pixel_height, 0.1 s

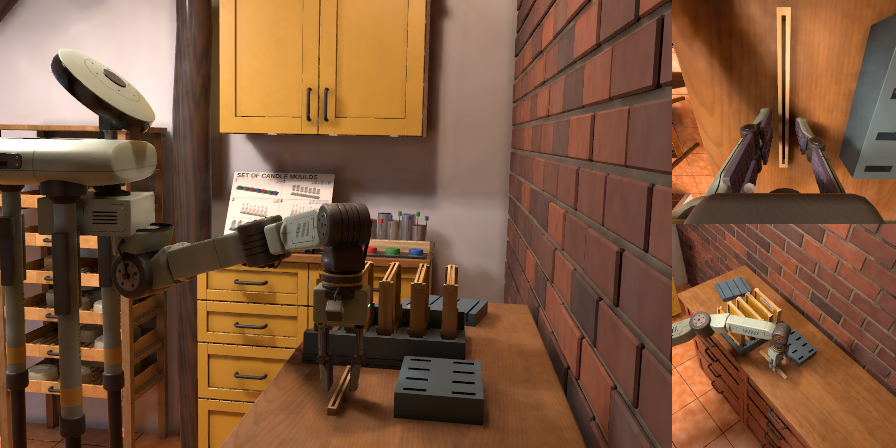R 14 379 1086, 0 100 0, 99 0 -17, 30. Base. Camera 411, 0 12 99, 100 -2 0

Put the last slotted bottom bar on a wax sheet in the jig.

R339383021500499500500 B500500500
